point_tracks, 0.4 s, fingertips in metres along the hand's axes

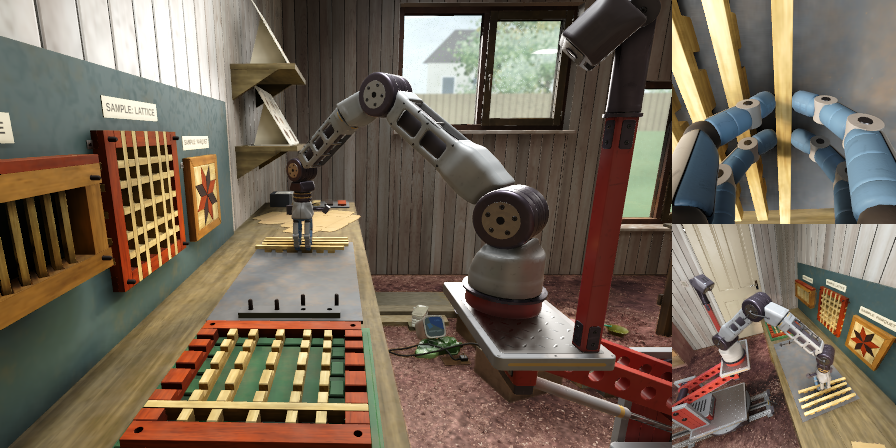R -110 69 1287, 0 97 23, -5 23 -97, 12, tips 19 -14 147, 18 14 147, -18 13 147, -18 -14 147. Camera 1245, 0 -97 -23
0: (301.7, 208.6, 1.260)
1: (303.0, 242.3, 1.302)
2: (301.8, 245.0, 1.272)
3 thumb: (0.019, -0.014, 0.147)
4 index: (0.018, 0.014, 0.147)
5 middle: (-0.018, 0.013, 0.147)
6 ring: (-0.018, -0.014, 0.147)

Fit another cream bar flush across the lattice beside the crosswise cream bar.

0: (301.2, 197.1, 1.241)
1: (302.3, 232.1, 1.278)
2: (301.5, 233.6, 1.258)
3 thumb: (0.019, -0.003, 0.142)
4 index: (0.018, -0.001, 0.141)
5 middle: (-0.018, 0.001, 0.141)
6 ring: (-0.018, 0.001, 0.140)
